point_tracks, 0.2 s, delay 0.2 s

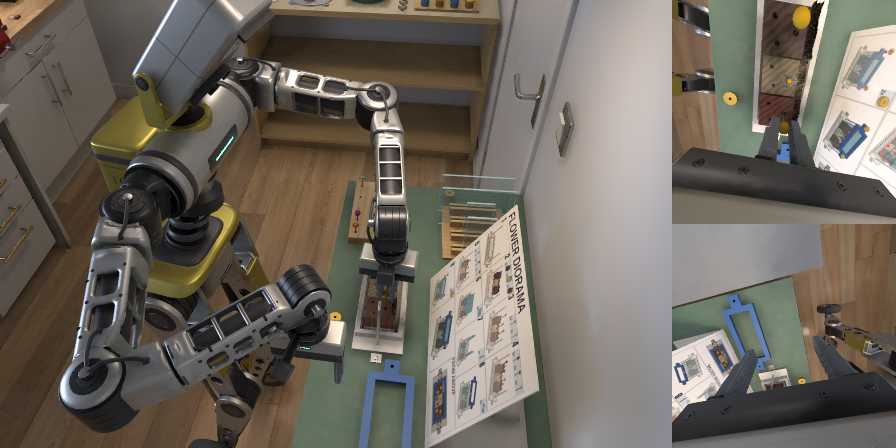R -40 243 935, 2 71 70, -99 -10 13, 78. L 107 145 1195, 2 71 71, 97 16 -18, 14. Base. Camera 1065, -2 -71 -71
0: (306.6, 328.0, 0.851)
1: (340.0, 374.1, 0.929)
2: (282.0, 366.3, 0.941)
10: (388.4, 253.6, 1.110)
11: (393.7, 293.0, 1.192)
12: (377.7, 290.1, 1.198)
base: (0.000, 0.000, 0.000)

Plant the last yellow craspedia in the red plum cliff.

0: (306.7, 328.0, 0.851)
1: (340.0, 374.1, 0.929)
2: (282.0, 366.4, 0.941)
10: (388.1, 257.0, 1.117)
11: (392.9, 295.8, 1.199)
12: (378.2, 293.2, 1.205)
